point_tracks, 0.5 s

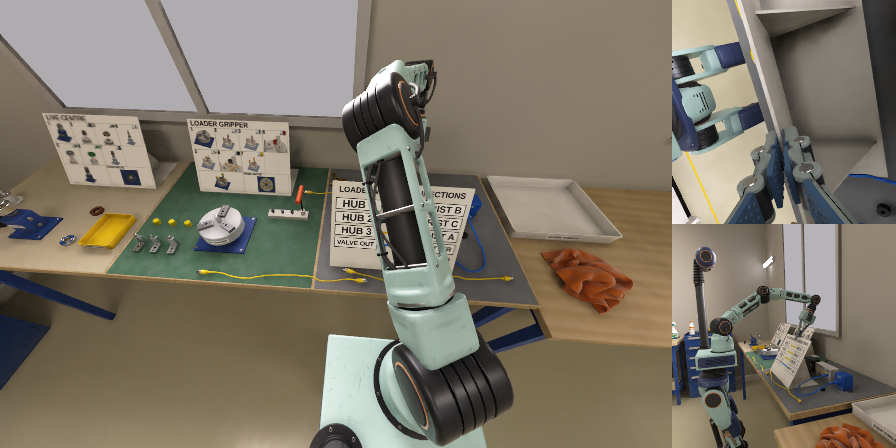R 196 -112 670, -3 93 38, 7 -37 92, 3. Base. Camera 1560, 0 -62 -79
0: (406.7, 142.8, 0.625)
1: (401.3, 186.2, 0.660)
2: (399.8, 184.6, 0.680)
base: (0.000, 0.000, 0.000)

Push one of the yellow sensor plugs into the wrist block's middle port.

0: (406.6, 143.4, 0.625)
1: (402.3, 187.9, 0.646)
2: (398.9, 184.0, 0.694)
